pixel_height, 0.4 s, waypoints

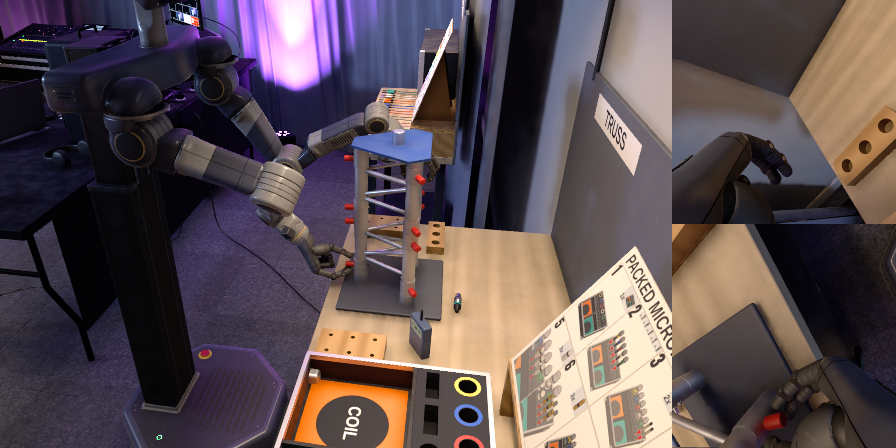R 16 799 1208, 98 18 8, -15 95 -28, 23, tips 15 27 124, 24 67 126, 6 64 125, -10 42 58, -22 40 52. L 229 668 1461, 8 91 41, -98 1 18, 50, tips 15 -14 124, 23 -79 125, 6 -79 125, -10 -40 66, -22 -39 60. Base. Camera 861, -1 49 87, 100 2 0

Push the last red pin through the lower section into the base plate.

R327257073500500500527t500487500i499513499m500515500r500499506l501499505 L417175193500500500499t500500500i500500500m500500500r500500499l500500500 B500500500
